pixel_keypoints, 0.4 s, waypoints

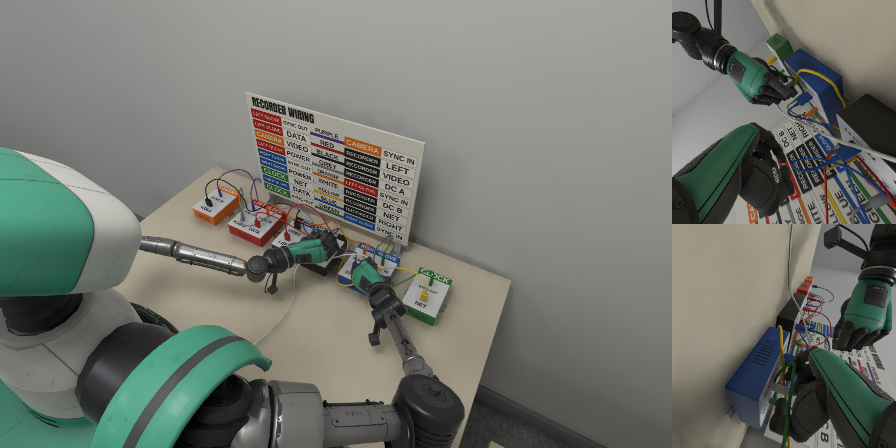R 109 134 1076, 43 -21 88, -87 -34 35, 15, tips 17 26 106, 17 68 108, 7 43 74, -10 40 66, -21 39 59. L -26 28 1066, 36 -62 70, -93 -25 26, 0, tips 18 -37 106, 19 -57 108, 6 -44 74, -10 -40 66, -22 -39 59. Base. Camera 917, -1 -71 -70

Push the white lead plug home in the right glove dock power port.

R523592504543573505534567502t500502500i500498500m500500500r500500500l500500500 L472558500486512500493515500t500500501i500500500m500500500r500500499l500500500 B500500500
